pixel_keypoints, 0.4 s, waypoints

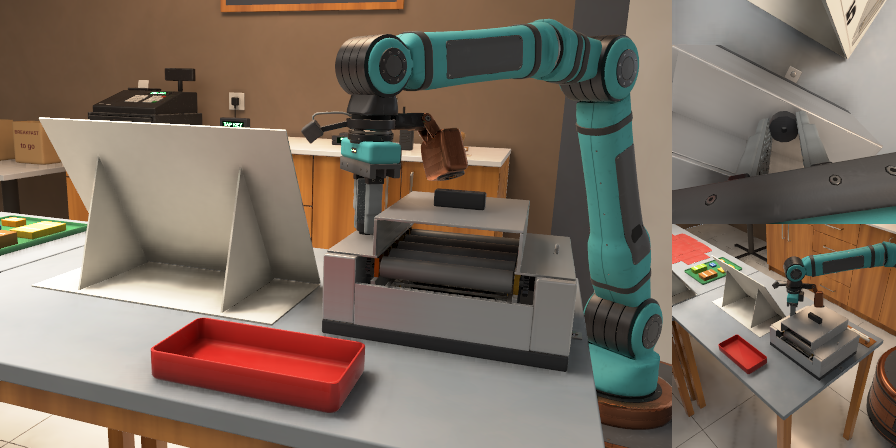R 45 -2 892, -3 98 21, -36 -21 91, 27. Camera 296, 3 -98 -21

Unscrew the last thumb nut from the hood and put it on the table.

R533375500538503494521491506
